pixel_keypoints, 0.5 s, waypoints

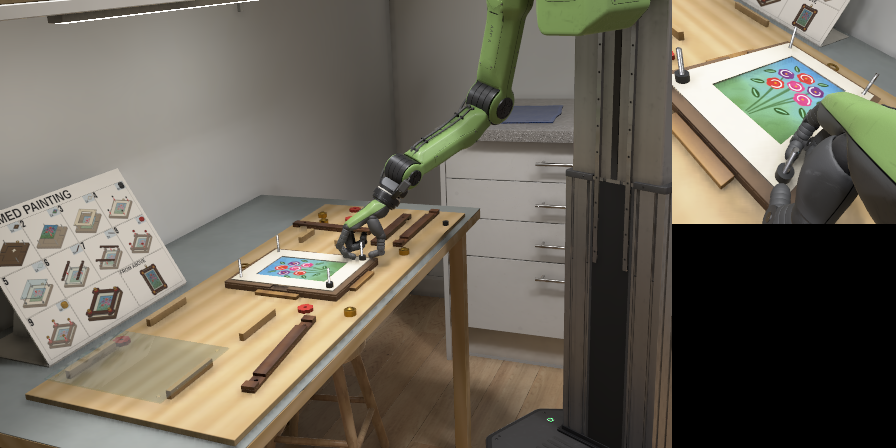R 60 82 1783, 6 100 1, -100 6 6, 14, tips 17 26 107, 18 68 108, 6 44 68, -10 41 61. Base. Camera 648, -7 -95 -30

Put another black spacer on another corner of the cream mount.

R521458496533537496515539497t500499500i500502500m500500505r500499505 B500500500
